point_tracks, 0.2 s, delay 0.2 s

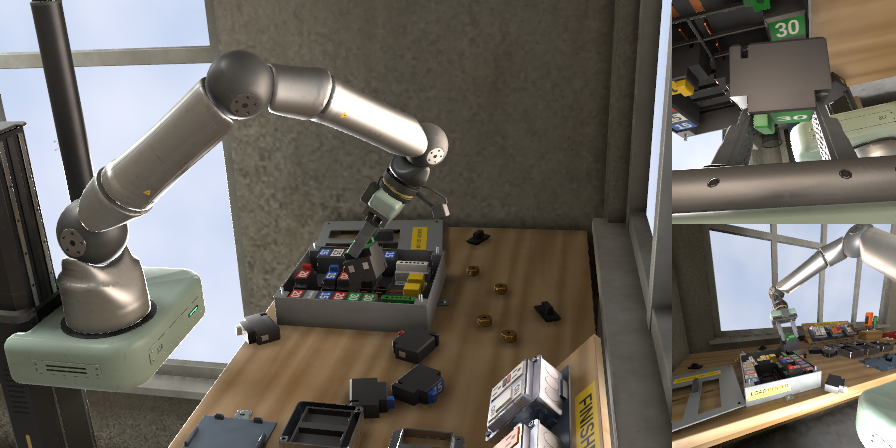R 44 39 1439, -49 78 38, -32 25 -91, 49. Camera 703, -7 -93 -36
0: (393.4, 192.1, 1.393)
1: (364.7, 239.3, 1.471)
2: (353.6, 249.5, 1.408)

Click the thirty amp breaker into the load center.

0: (411.6, 204.0, 1.425)
1: (368.1, 235.9, 1.503)
2: (361.1, 247.8, 1.450)
